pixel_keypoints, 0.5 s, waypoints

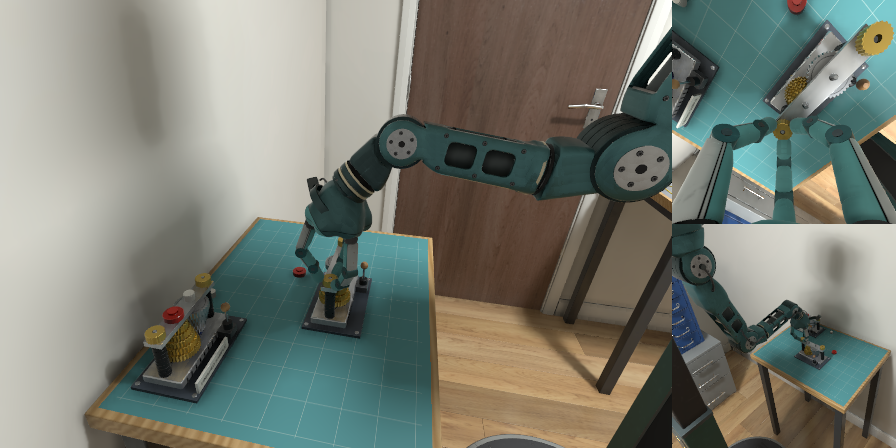R -7 83 605, -11 87 48, 99 11 2, 19, tips 0 -19 153, 15 9 152, -15 9 152. Base. Camera 461, 3 -88 -47

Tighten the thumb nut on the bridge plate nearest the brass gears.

R503474496485580472503565521t500497499i503502499m497502499 B500500500
